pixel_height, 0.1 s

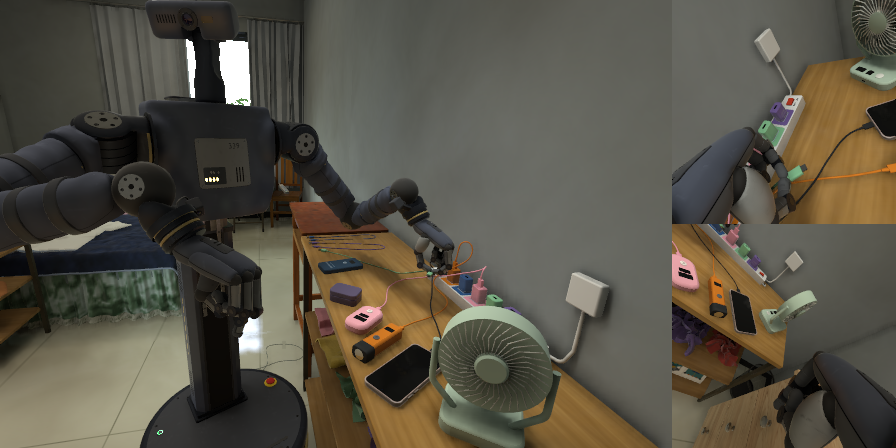R -130 271 404, 6 98 -21, 100 -7 -2, 0, tips 21 44 80, 17 48 124, 7 44 74, -10 40 66, -23 39 60. L 248 344 761, -7 99 -13, -86 0 51, 0, tips 18 -38 106, 19 -52 108, 7 -45 63, -10 -43 56, -22 -42 51. Base. Camera 442, 1 28 96, 100 -3 0

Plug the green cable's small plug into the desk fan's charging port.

R269347144494511495500t500500500i500501500m500500500r500500500l500500500 L446284096498493501500t502486492i503513491m500500500r500500500l500500500 B500500500
